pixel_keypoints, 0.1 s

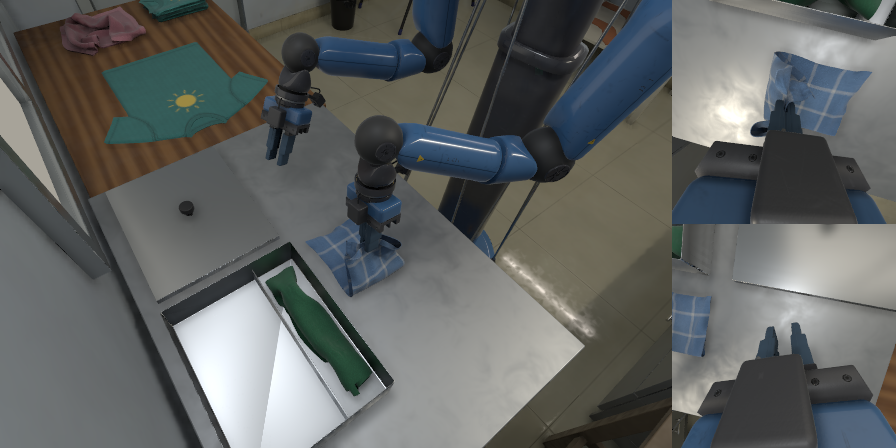R -132 -151 882, -28 83 49, -83 -46 31, 22. L 64 36 758, -1 74 67, -60 -54 59, 3. Base. Camera 729, 2 -58 -81

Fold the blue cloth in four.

R452321500 L517440555515510543520516547 B500500500
